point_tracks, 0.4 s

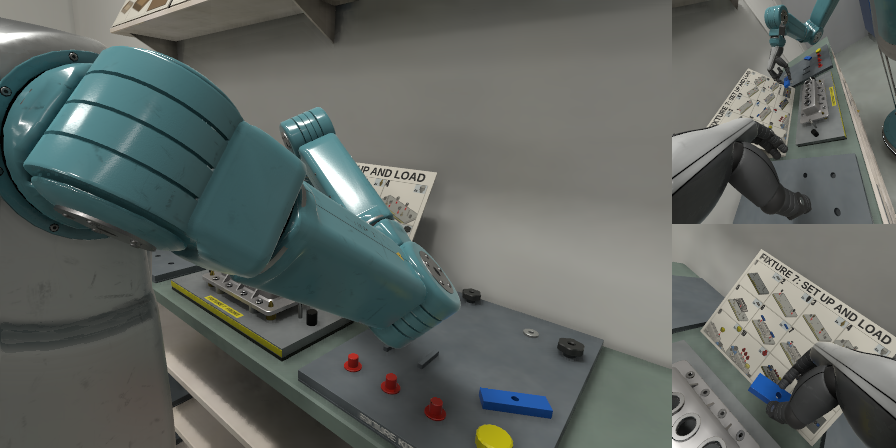R -44 20 738, -22 91 35, 51 -20 84, 11, tips 15 28 124, 15 64 125, 6 45 63. L -414 -96 890, -4 97 25, -99 -7 11, 65, tips 15 -7 125, 21 -87 125, 4 -87 125. Base. Camera 355, 4 -97 -25
0: (325.6, 173.2, 0.696)
1: (307.5, 235.1, 0.726)
2: (316.6, 231.5, 0.751)
3: (0.015, 0.028, 0.124)
4: (0.015, 0.064, 0.125)
5: (0.006, 0.045, 0.063)
10: (150.7, 127.5, 0.859)
11: (137.7, 180.2, 0.895)
12: (172.5, 182.3, 0.886)
13: (0.015, -0.007, 0.125)
14: (0.021, -0.087, 0.125)
15: (0.004, -0.087, 0.125)
base: (0.000, 0.000, 0.000)

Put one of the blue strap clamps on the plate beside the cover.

0: (272.9, 168.5, 0.728)
1: (259.9, 227.0, 0.764)
2: (267.3, 225.1, 0.780)
3: (0.017, 0.042, 0.120)
4: (0.018, 0.050, 0.121)
10: (150.4, 127.5, 0.859)
11: (137.5, 180.3, 0.894)
12: (172.3, 182.3, 0.885)
14: (0.021, -0.088, 0.125)
